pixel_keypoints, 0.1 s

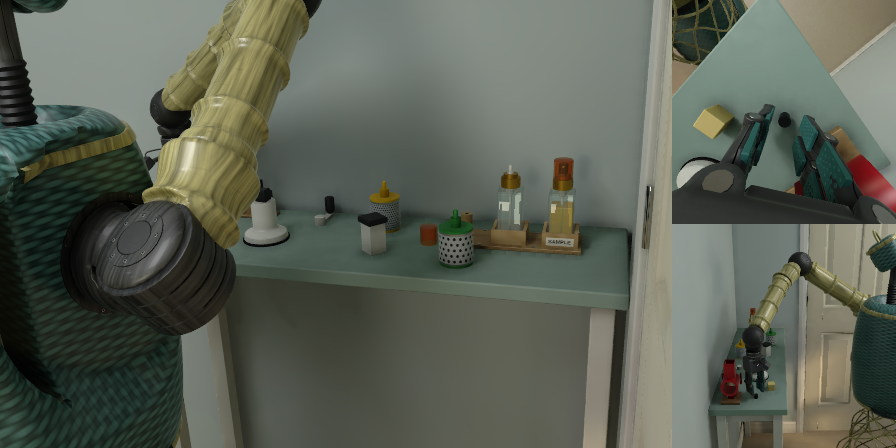R -326 -25 1599, 8 94 33, -23 -30 93, 36. Camera 544, -7 -94 -34

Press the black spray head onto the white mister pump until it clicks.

R343407501352491502351480502
